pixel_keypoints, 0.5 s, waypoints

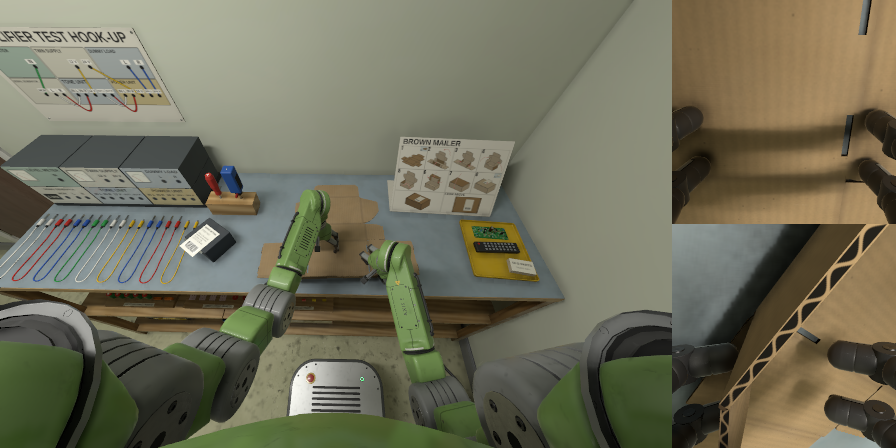R 146 152 819, -1 27 96, -65 -73 20, 48, tips 18 -32 130, 18 32 130, -18 32 130, -18 -33 131. L -61 86 874, 0 58 82, -100 1 0, 100, tips 19 58 146, 18 -58 146, -18 -58 146, -18 60 146. Base. Camera 777, 0 -58 -81

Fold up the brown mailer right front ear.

R540551513542564514525550507t500500500i500500500m500500500r500502500 L481510513469536510497535511t500500500i500503502m500500500r500488502 B500500500
